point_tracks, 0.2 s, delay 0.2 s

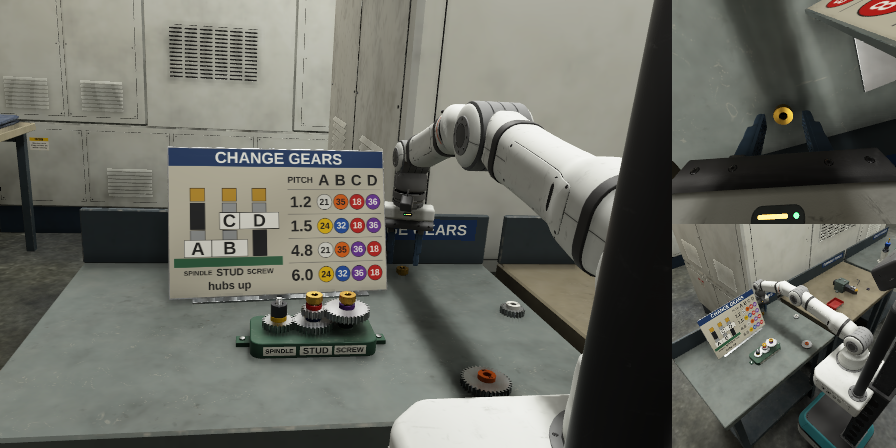R 147 76 1237, -6 96 27, -99 -8 7, 44. Base. Camera 1306, 6 -96 -28
0: (407.1, 204.5, 1.205)
1: (416.7, 258.8, 1.235)
2: (387.5, 256.3, 1.240)
base: (0.000, 0.000, 0.000)

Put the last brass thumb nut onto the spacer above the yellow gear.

0: (406.3, 213.8, 1.211)
1: (414.0, 267.4, 1.241)
2: (388.6, 265.2, 1.246)
